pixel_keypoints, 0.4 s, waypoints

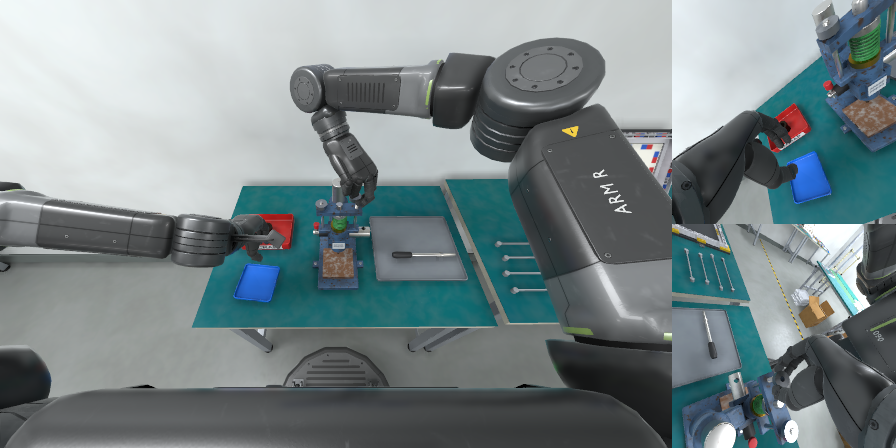R 47 -66 507, 0 61 79, 67 58 -45, 18, tips 14 28 124, 24 59 125, 5 62 125, -10 43 56, -22 42 51. L -184 59 550, 0 61 79, 1 79 -61, 32, tips 15 -23 124, 24 -70 125, 7 -70 125, -10 -40 66, -21 -39 59. Base. Head 0 52. Camera 1444, 0 -61 -79

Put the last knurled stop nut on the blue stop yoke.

R526387505518452498524459511t502521493i498489496m500490496r500500500l501499500 L410488501422550497428519505t500500500i500500500r500500499l500500500
